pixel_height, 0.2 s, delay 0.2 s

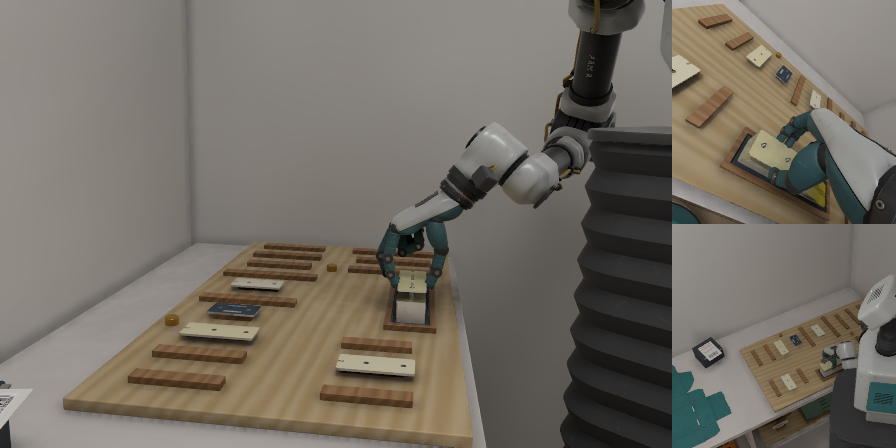R 122 264 907, -2 100 0, -99 -2 15, 36, tips 15 21 124, 24 72 126, 6 72 125, -10 43 56, -22 42 51. Base. Camera 341, 0 20 98, 100 -2 0

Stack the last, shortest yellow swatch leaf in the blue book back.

R411281071500500500485t502523494i498487497m499489496r500499500l500500500 B500500500
